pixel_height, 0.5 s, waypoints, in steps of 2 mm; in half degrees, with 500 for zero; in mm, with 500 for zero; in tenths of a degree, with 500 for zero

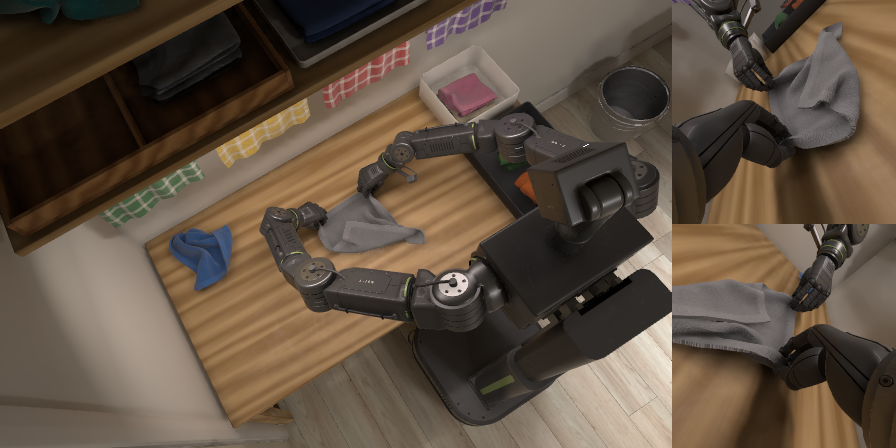R -35 1450 670, -6 100 -2, -93 -7 -36, 0, tips 17 40 100, 20 53 106, 3 51 106, -11 45 102, -23 47 92. L -193 1450 570, 5 100 4, -78 7 -63, 3, tips 14 -35 102, 17 -50 105, 3 -51 105, -10 -47 103, -24 -48 92. Base. Camera 2288, -9 93 36, 100 10 0

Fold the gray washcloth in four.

R370188428500500500500t500519489i496479491m501491495r500500500l500499500 L316221428500500500497t500492497i500507498m501503499r500501500l501501500
